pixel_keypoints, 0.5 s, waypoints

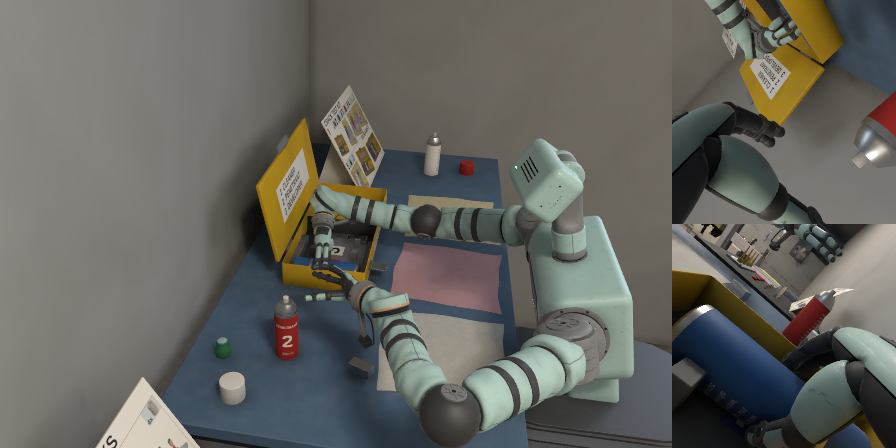R -28 118 1643, 3 100 6, -18 7 -98, 47, tips 12 8 104, 18 67 105, 3 67 105. L -51 126 1295, -98 -2 19, -18 47 -86, 81, tips 13 10 103, 18 -89 104, 3 -89 105. Base. Camera 946, 2 -87 -49

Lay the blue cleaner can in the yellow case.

R487498500492561504486567496t500493500i500509500m500507500 L531592500t500500500i500500500m500500500 B500500500
